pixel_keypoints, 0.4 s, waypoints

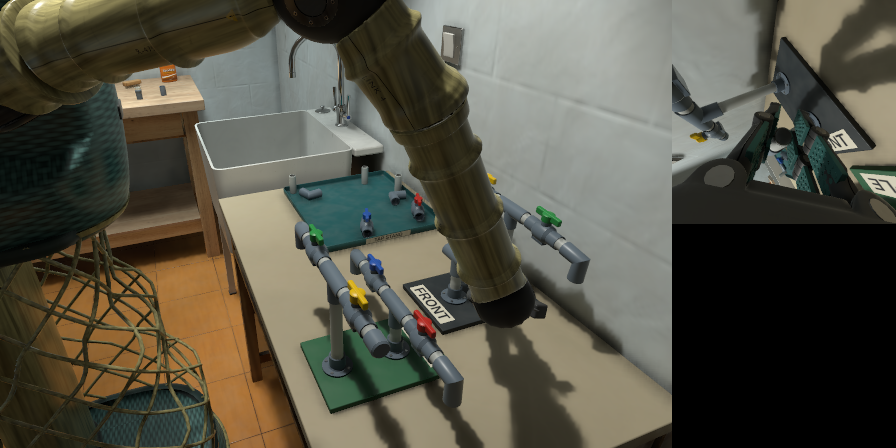R 290 114 910, 22 4 97, -65 75 12, 21. Base. Camera 653, -2 -88 -48

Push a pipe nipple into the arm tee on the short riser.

R652588513650575513643588510 B500500500
